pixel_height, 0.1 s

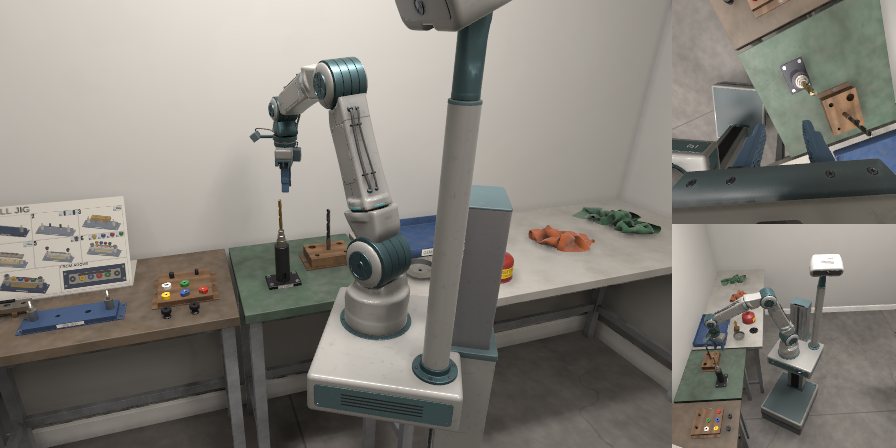R -144 441 1319, -1 100 1, 2 0 100, 45. Base. Camera 801, 0 39 92, 100 -1 0

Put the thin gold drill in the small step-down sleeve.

R287185361500500500500 B500500500
